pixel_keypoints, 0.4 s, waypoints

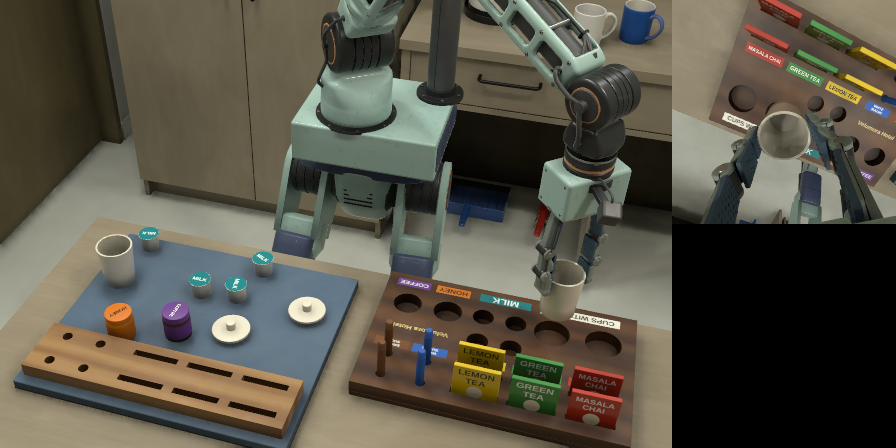R 320 69 1208, 0 79 62, -92 24 -30, 56. Base. Camera 965, 0 -79 -61

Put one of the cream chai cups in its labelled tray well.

R788504522792593520750613522
